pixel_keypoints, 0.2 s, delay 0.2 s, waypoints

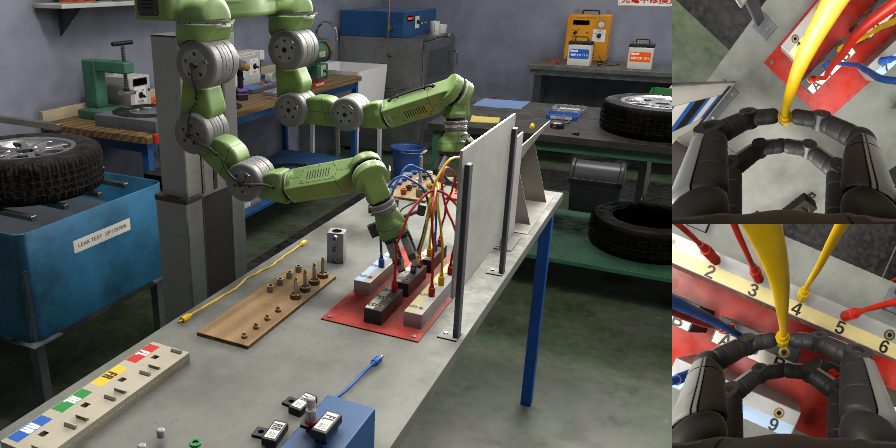R 175 101 1658, 41 86 29, -3 33 -94, 9, tips 19 -13 131, 18 12 131, -18 5 129, -18 -5 129. L 323 -100 1891, 3 98 20, -96 8 -25, 9, tips 18 13 131, 18 -12 131, -18 -4 130, -18 6 130. Base. Camera 720, 1 -94 -34

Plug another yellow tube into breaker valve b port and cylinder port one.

R553497500572559497573565502t500513492i500481489m500484491r500516490 L618377500615444501622443499t500491495i500516490m500514491r500486491 B500500500
